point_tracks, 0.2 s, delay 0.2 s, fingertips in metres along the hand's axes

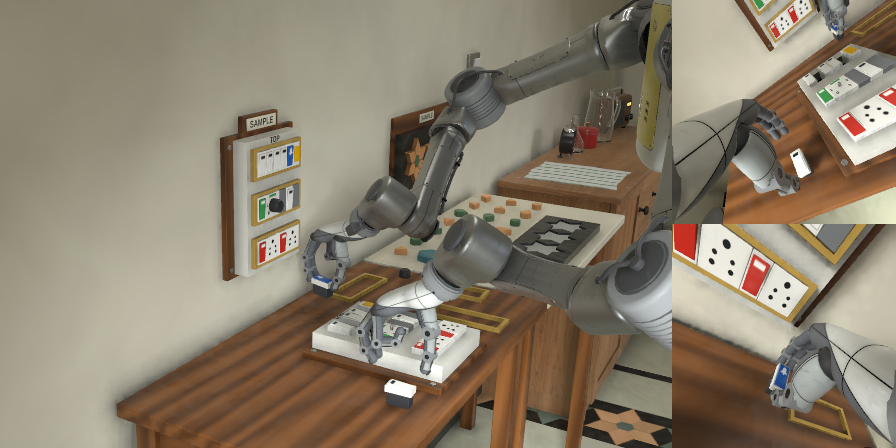R -25 110 1647, -16 92 35, -73 -35 59, 39, tips 14 22 134, 25 78 135, 6 78 135, -11 46 61. L 100 208 1272, -2 96 29, 90 15 -42, 69, tips 12 -9 134, 26 -93 135, 7 -94 135, -11 -43 71. Camera 647, 2 -96 -29
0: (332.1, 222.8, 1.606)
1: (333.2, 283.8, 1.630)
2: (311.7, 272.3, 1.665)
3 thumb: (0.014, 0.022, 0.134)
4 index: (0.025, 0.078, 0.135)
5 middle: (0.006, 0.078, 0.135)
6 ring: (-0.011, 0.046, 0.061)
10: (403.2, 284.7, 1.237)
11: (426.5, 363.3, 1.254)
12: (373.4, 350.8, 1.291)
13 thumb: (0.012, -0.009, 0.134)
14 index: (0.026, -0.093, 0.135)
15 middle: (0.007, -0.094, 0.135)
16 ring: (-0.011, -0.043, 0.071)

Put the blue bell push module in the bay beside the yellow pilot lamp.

0: (361.1, 217.3, 1.519)
1: (358.7, 280.5, 1.546)
2: (339.6, 272.2, 1.568)
3 thumb: (0.017, 0.054, 0.124)
4 index: (0.024, 0.061, 0.132)
5 middle: (0.006, 0.062, 0.130)
6 ring: (-0.011, 0.046, 0.060)
10: (403.3, 284.8, 1.237)
11: (426.6, 363.3, 1.254)
12: (373.6, 350.9, 1.291)
15 middle: (0.007, -0.093, 0.136)
